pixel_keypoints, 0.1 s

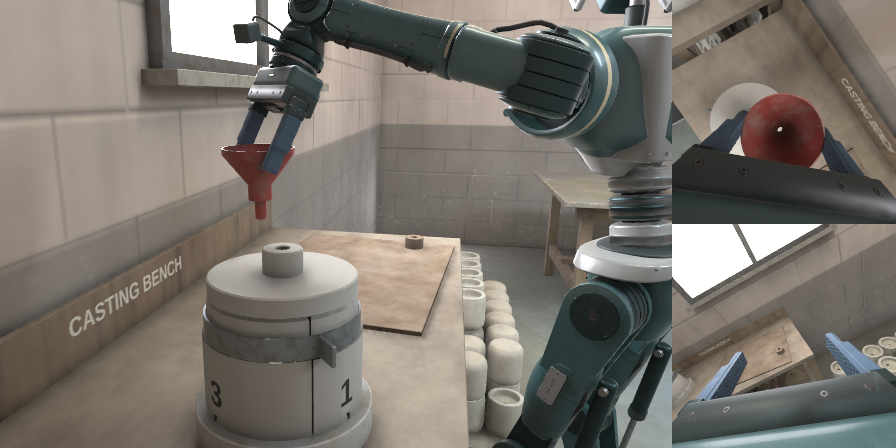R 698 -292 1450, -92 13 37, 37 -1 93, 110. L -106 -86 706, -39 92 -1, -52 -21 83, 95. Base. Camera 434, 1 -97 -23

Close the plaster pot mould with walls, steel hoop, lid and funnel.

R806323500 L457277492407396487439410497 B500500500
